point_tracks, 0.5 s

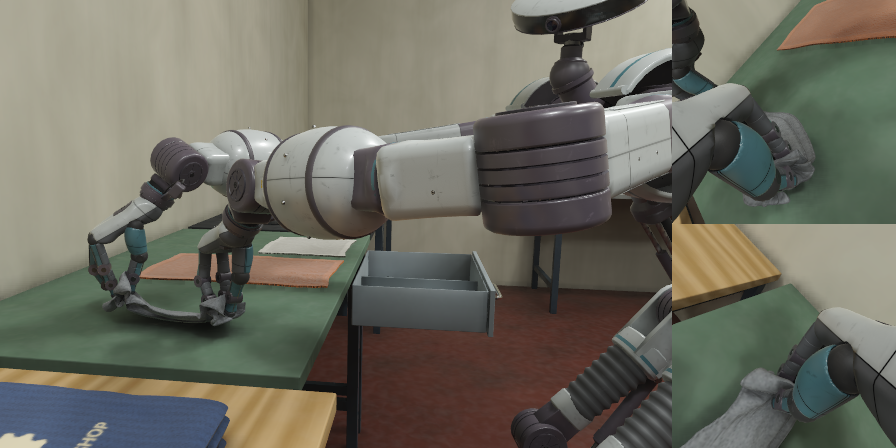R -400 116 1037, 0 99 17, -98 4 -21, 2, tips 20 44 154, 29 65 156, 6 67 156. L -196 137 982, -6 98 20, 73 18 -66, 2, tips 21 -42 154, 30 -64 155, 5 -63 154. Base. Camera 1149, 1 -99 -16
0: (114.8, 221.5, 1.016)
1: (125.6, 284.9, 1.039)
2: (113.2, 285.7, 1.034)
3: (0.020, 0.044, 0.154)
4: (0.029, 0.065, 0.156)
5: (0.006, 0.067, 0.156)
10: (225.0, 234.7, 0.958)
11: (227.4, 302.9, 0.975)
12: (220.1, 299.5, 0.989)
13: (0.021, -0.042, 0.154)
14: (0.030, -0.064, 0.155)
15: (0.005, -0.063, 0.154)
base: (0.000, 0.000, 0.000)

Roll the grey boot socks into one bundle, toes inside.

0: (114.8, 221.7, 1.016)
1: (125.1, 285.1, 1.039)
2: (113.7, 285.8, 1.035)
3: (0.026, 0.081, 0.138)
4: (0.029, 0.040, 0.144)
5: (0.007, 0.053, 0.149)
10: (225.0, 227.0, 0.955)
11: (227.3, 295.3, 0.973)
12: (220.5, 292.3, 0.987)
13: (0.026, -0.079, 0.138)
14: (0.028, -0.039, 0.144)
15: (0.006, -0.053, 0.149)
